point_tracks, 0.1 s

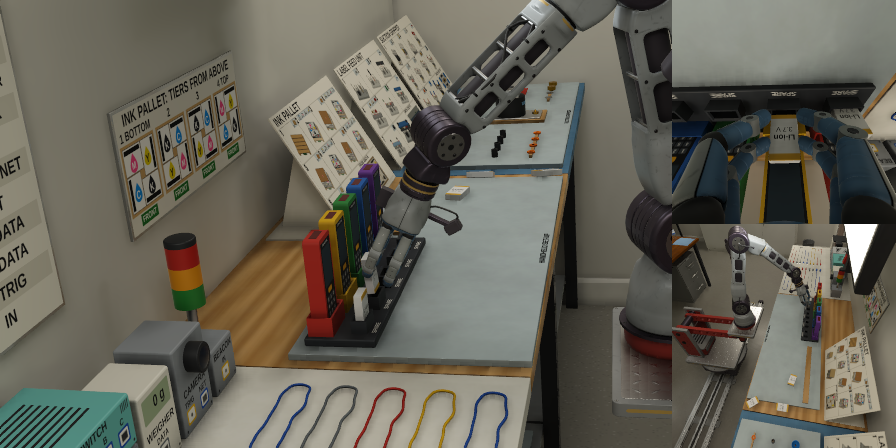R 77 74 1625, -34 84 42, -26 35 -90, 28, tips 18 -22 147, 18 22 147, -18 23 147, -18 -23 147. Base. Camera 1506, -11 -94 -33
0: (408.1, 206.4, 1.575)
1: (384.2, 262.0, 1.647)
2: (378.1, 273.1, 1.604)
3: (0.018, -0.022, 0.147)
4: (0.018, 0.022, 0.147)
5: (-0.018, 0.023, 0.147)
6: (-0.018, -0.023, 0.147)
base: (0.000, 0.000, 0.000)

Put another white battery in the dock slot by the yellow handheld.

0: (409.1, 210.4, 1.577)
1: (385.2, 265.8, 1.649)
2: (379.1, 277.0, 1.606)
5: (-0.018, 0.001, 0.139)
6: (-0.018, -0.001, 0.139)
